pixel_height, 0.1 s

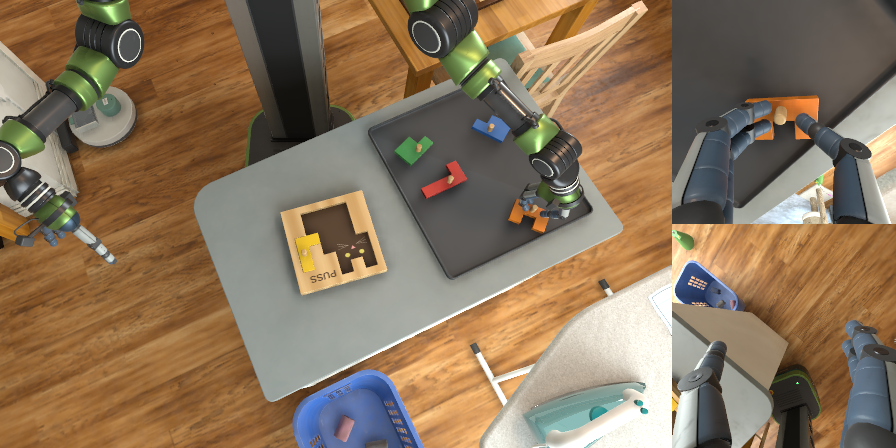R -585 921 259, -2 94 -33, -93 10 36, 126, tips 0 -75 146, 12 74 147, -12 74 147. L 447 1070 387, -6 100 4, 82 7 -57, 26, tips 0 22 145, 12 -22 147, -12 -21 147. Base. Camera 1110, -4 95 31, 100 4 0

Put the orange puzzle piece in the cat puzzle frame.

R081246190 L536207040500500500496t500498501i500502501m500502501 B500500500
